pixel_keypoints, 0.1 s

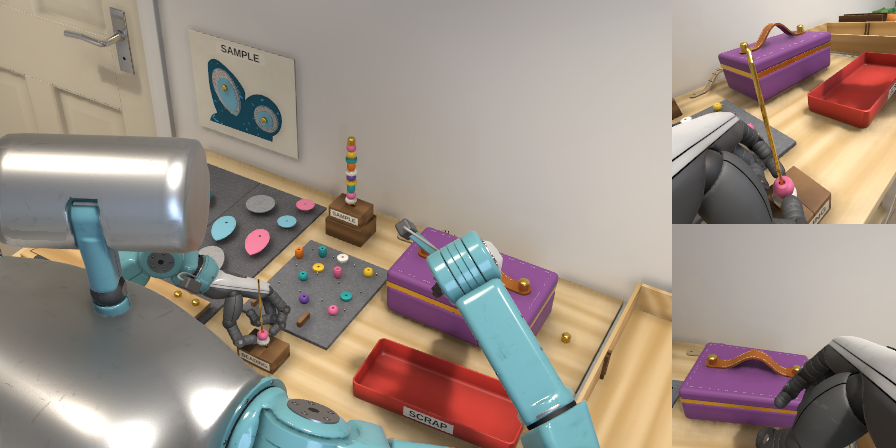R 161 85 1206, -31 45 84, 78 -39 49, 13, tips 15 27 124, 16 67 126, 6 44 74. L -115 188 1371, 29 94 17, -83 34 -44, 12, tips 18 -28 106, 18 -65 108, 6 -44 69. Base. Camera 1026, 0 -79 -61

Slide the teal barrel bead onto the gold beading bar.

R651535500603597499622580501t500500500i500500500m500500500 L401558507414668507434655508t500500500i500500500m500500504
